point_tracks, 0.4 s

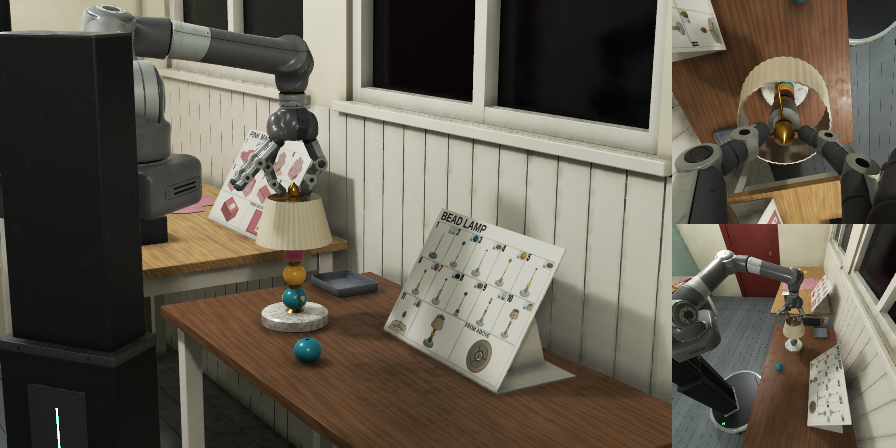R -94 -85 2268, 1 97 23, -97 6 -23, 32, tips 0 -29 176, 30 125 157, 0 27 178, -30 125 157. Base. Camera 749, 0 -97 -23
0: (291.7, 130.8, 2.241)
1: (304.1, 184.1, 2.274)
2: (281.0, 185.3, 2.262)
3: (0.000, -0.029, 0.176)
4: (0.030, 0.125, 0.157)
5: (0.000, 0.027, 0.178)
6: (-0.030, 0.125, 0.157)
base: (0.000, 0.000, 0.000)

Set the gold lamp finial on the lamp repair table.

0: (291.5, 130.7, 2.241)
1: (300.9, 184.2, 2.272)
2: (283.8, 184.9, 2.265)
3: (0.000, -0.024, 0.176)
4: (0.030, 0.125, 0.156)
5: (0.000, 0.020, 0.179)
